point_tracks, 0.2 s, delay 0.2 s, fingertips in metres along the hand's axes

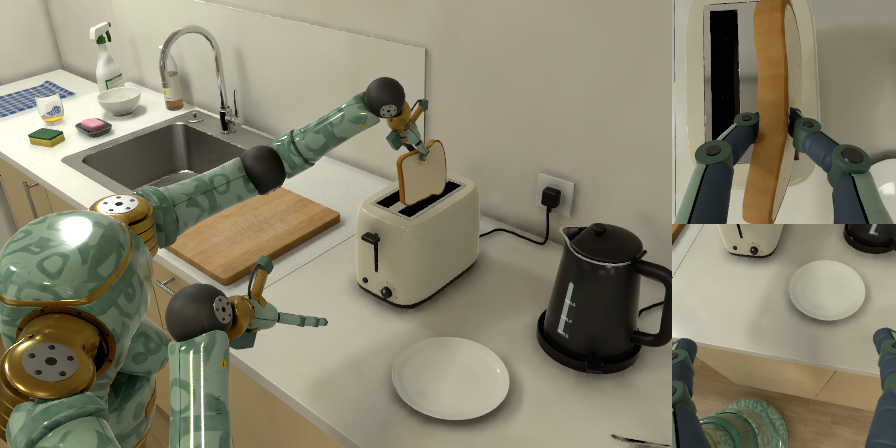R -60 108 840, 46 8 88, 85 23 -47, 83, tips 0 -50 96, 0 49 97. L 156 -126 1242, 44 48 76, 65 42 -63, 0, tips 0 3 98, 0 -8 100. Camera 849, -5 -85 -52
0: (228.9, 313.2, 0.734)
1: (253.7, 297.9, 0.864)
2: (321.7, 321.8, 0.816)
3 thumb: (0.000, -0.050, 0.096)
4 index: (0.000, 0.049, 0.097)
10: (395.6, 115.7, 1.150)
11: (423.4, 156.6, 1.236)
12: (415.5, 152.7, 1.248)
13 thumb: (0.000, 0.003, 0.098)
14 index: (0.000, -0.008, 0.100)

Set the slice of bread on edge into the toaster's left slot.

0: (228.8, 313.1, 0.734)
1: (253.6, 297.8, 0.864)
2: (321.6, 321.7, 0.816)
10: (381.2, 109.0, 1.197)
11: (406.1, 144.9, 1.291)
12: (398.2, 140.9, 1.302)
13 thumb: (0.000, -0.004, 0.094)
14 index: (0.000, 0.005, 0.094)
